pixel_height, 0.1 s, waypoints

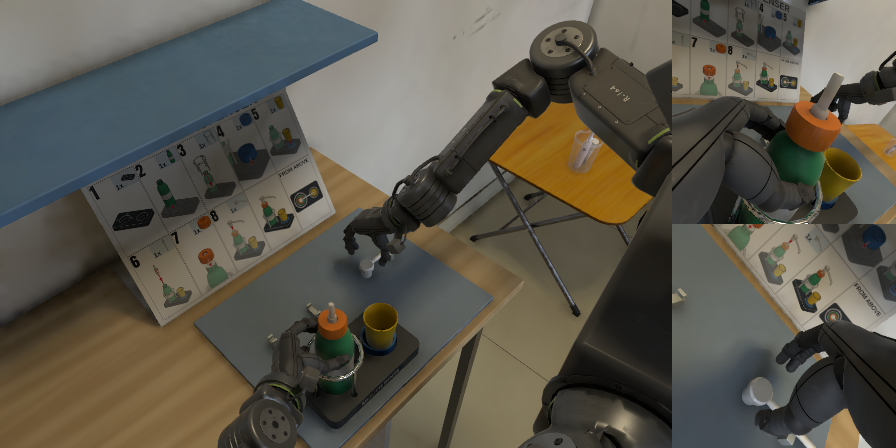R 39 735 667, 0 100 0, -82 0 58, 48, tips 13 9 104, 20 70 106, 5 70 105, -8 34 55, -18 33 50. L -24 671 437, 73 48 49, 55 1 -83, 48, tips 14 -9 104, 20 -70 105, 6 -70 105, -9 -36 47, -18 -35 43. Base. Camera 800, -2 70 71, 100 3 0

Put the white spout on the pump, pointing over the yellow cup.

R365260046500501500492t500504500i500496500m500495500r500500501l500500500 L330343128498500500485t504467491i498517498m499520495r500500500l500500500 B500500500
